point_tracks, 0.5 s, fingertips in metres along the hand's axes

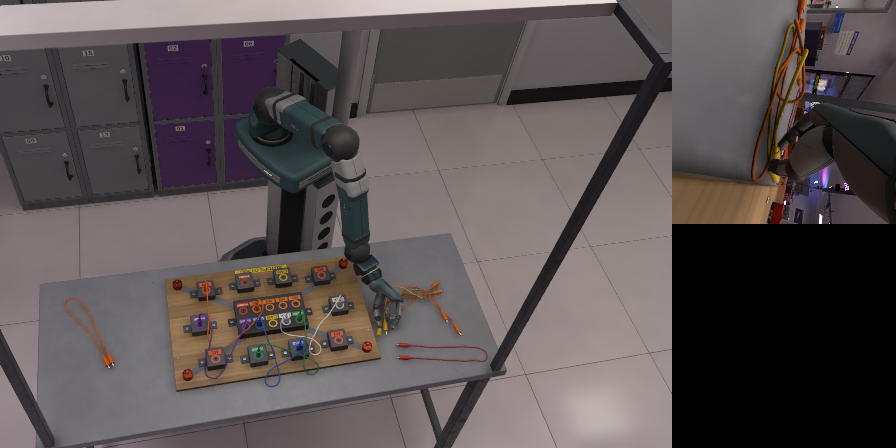R 149 298 2155, -13 99 -1, 99 13 -7, 9, tips 13 30 124, 15 64 126, 6 44 74. Base. Camera 1846, 10 -63 -77
0: (390.4, 283.3, 2.157)
1: (380.3, 322.7, 2.156)
2: (390.2, 324.1, 2.154)
3 thumb: (0.013, 0.030, 0.124)
4 index: (0.015, 0.064, 0.126)
5 middle: (0.006, 0.044, 0.074)
base: (0.000, 0.000, 0.000)

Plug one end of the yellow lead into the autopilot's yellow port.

0: (390.2, 284.5, 2.161)
1: (381.7, 324.1, 2.160)
2: (388.4, 325.0, 2.159)
3 thumb: (0.015, 0.036, 0.123)
4 index: (0.016, 0.057, 0.124)
5 middle: (0.006, 0.044, 0.069)
